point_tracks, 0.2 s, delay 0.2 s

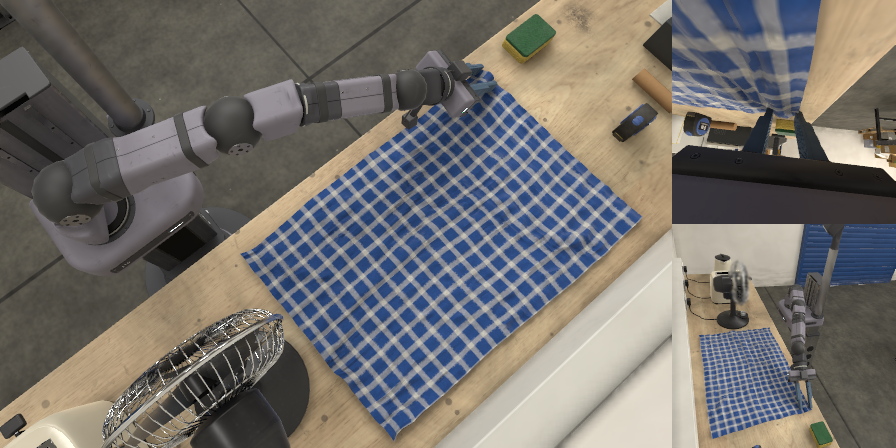R 312 -309 1020, 69 -28 67, -53 -82 21, 36. Camera 926, 0 -26 -97
0: (452.1, 81.8, 0.940)
1: (490.2, 87.2, 1.014)
2: (474.2, 67.1, 1.026)

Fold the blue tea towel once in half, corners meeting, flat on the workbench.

0: (451.2, 82.8, 0.943)
1: (487.7, 86.4, 1.018)
2: (474.7, 70.0, 1.028)
